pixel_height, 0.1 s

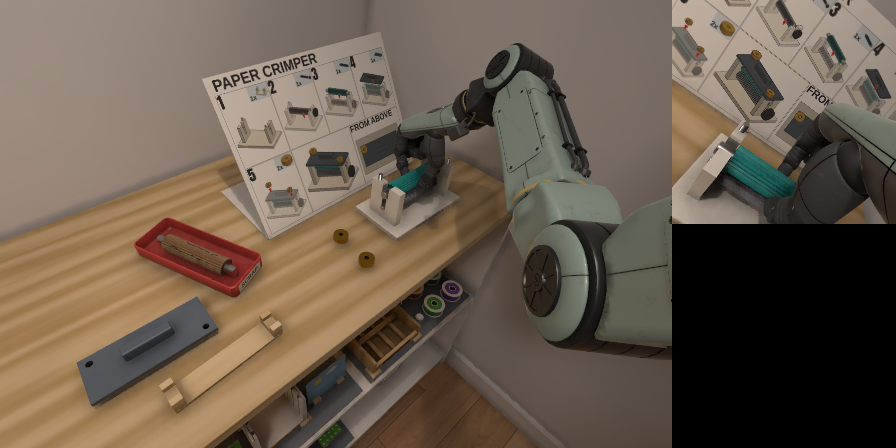R 166 430 595, 0 100 0, -64 0 77, 14, tips 19 33 148, 20 78 150, 9 54 76, -14 51 67. Base. Camera 513, 2 69 72, 100 -2 0

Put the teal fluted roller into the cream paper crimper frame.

R413172087500500500501t500499500i500500500m500500500r500500500 B500500500
